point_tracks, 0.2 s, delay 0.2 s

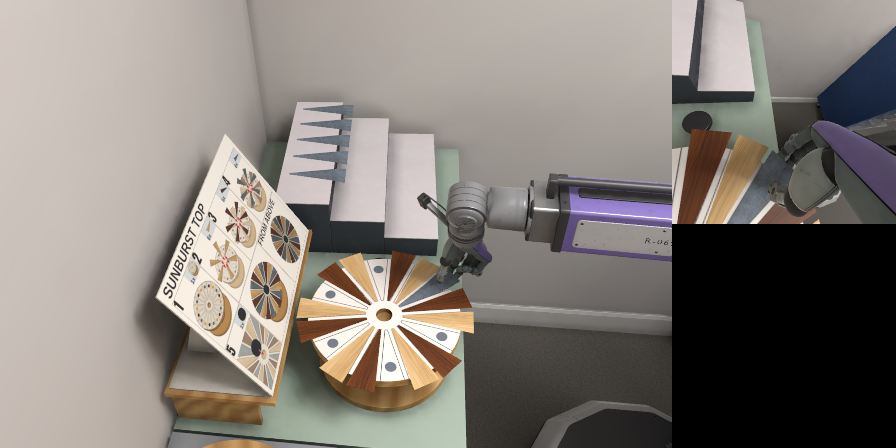R 223 102 1263, -34 80 50, 69 -15 71, 24, tips 15 29 122, 24 70 123, 6 67 123, -8 31 76, -18 31 68. Base. Camera 1109, -4 -72 -69
0: (473.4, 226.6, 1.204)
1: (440.1, 276.4, 1.248)
2: (452.7, 271.9, 1.279)
3: (0.015, 0.029, 0.122)
4: (0.024, 0.070, 0.123)
5: (0.006, 0.067, 0.123)
6: (-0.008, 0.031, 0.076)
7: (-0.018, 0.031, 0.068)
base: (0.000, 0.000, 0.000)

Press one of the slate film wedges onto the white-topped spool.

0: (475.2, 229.4, 1.218)
1: (442.9, 278.9, 1.262)
2: (454.9, 274.8, 1.291)
4: (0.024, 0.066, 0.123)
5: (0.006, 0.066, 0.123)
6: (-0.008, 0.031, 0.078)
7: (-0.018, 0.032, 0.070)
